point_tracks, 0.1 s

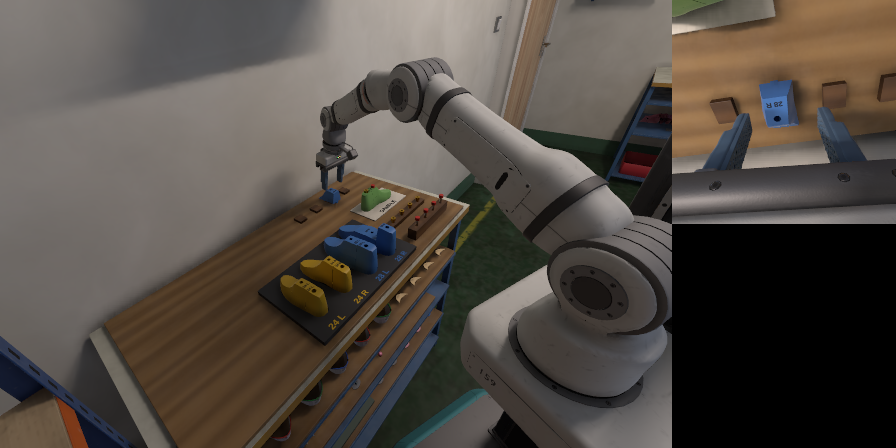R -13 -142 1033, -4 74 67, -70 46 -54, 61. Base. Camera 589, -8 -81 -58
0: (332.5, 149.3, 0.952)
1: (339.6, 176.7, 1.055)
2: (322.7, 185.8, 1.011)
base: (0.000, 0.000, 0.000)

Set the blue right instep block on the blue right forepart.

0: (331.9, 151.4, 0.971)
1: (338.8, 178.0, 1.074)
2: (322.2, 186.9, 1.030)
